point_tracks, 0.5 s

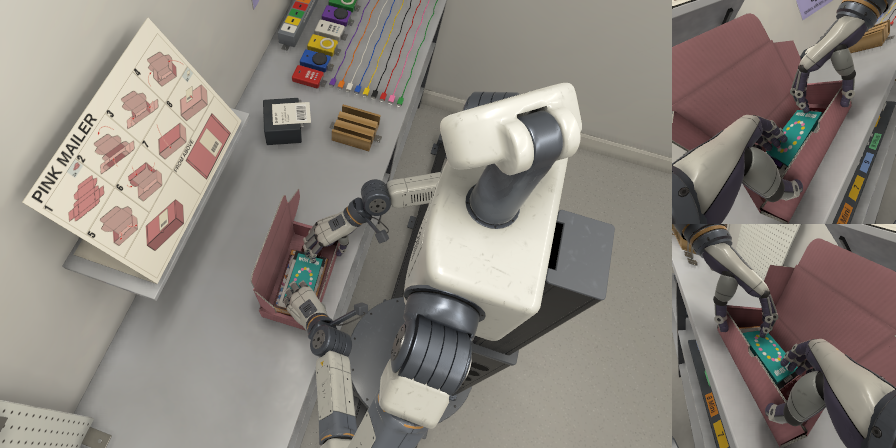R -27 84 1395, -18 62 77, -92 17 -35, 61, tips 15 8 124, 21 84 125, 4 85 125, -13 85 122, -27 87 109. L -66 198 1343, -2 13 99, 60 79 -9, 62, tips 15 -8 124, 21 -85 126, 4 -85 125, -13 -85 122, -27 -87 109. Base. Camera 2122, 1 -42 -91
0: (332.9, 226.7, 1.303)
1: (338.8, 251.2, 1.409)
2: (311.0, 256.9, 1.381)
3: (0.015, 0.008, 0.124)
4: (0.021, 0.084, 0.125)
5: (0.004, 0.085, 0.125)
6: (-0.013, 0.085, 0.122)
7: (-0.027, 0.087, 0.109)
10: (308.2, 300.0, 1.224)
11: (318.9, 312.2, 1.339)
12: (300.1, 286.7, 1.347)
13: (0.015, -0.008, 0.124)
14: (0.021, -0.085, 0.126)
15: (0.004, -0.085, 0.125)
16: (-0.013, -0.085, 0.122)
17: (-0.027, -0.087, 0.109)
base: (0.000, 0.000, 0.000)

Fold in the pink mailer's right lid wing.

0: (321.8, 223.5, 1.306)
1: (328.2, 248.3, 1.412)
2: (300.2, 253.1, 1.385)
3: (0.015, 0.009, 0.124)
5: (0.004, 0.084, 0.125)
6: (-0.013, 0.086, 0.122)
10: (293.3, 295.3, 1.228)
11: (305.0, 307.9, 1.343)
12: (287.8, 282.5, 1.351)
13: (0.015, -0.010, 0.124)
14: (0.021, -0.084, 0.126)
15: (0.004, -0.086, 0.126)
17: (-0.028, -0.087, 0.109)
